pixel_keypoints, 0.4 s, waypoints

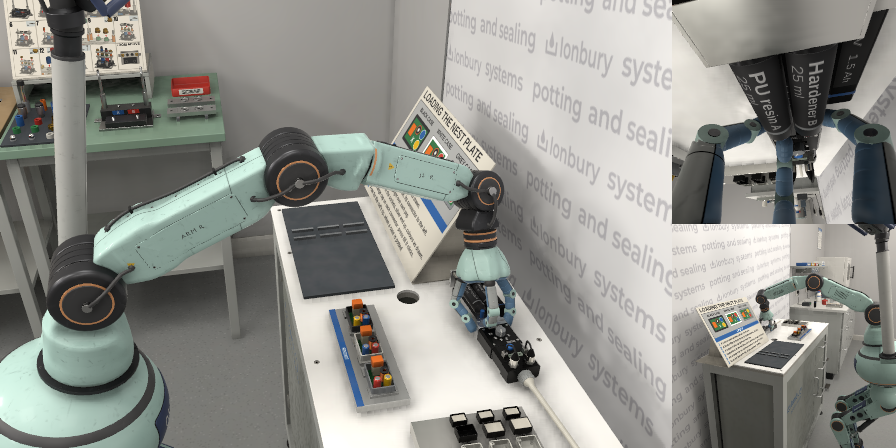R 278 187 1227, 11 98 14, 90 -4 -44, 36, tips 0 -27 146, 41 27 146, -2 2 133. Base. Camera 845, 0 -85 -53

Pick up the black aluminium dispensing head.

R645557501639651499660653505t500522489i472472489m492504505 B500500500
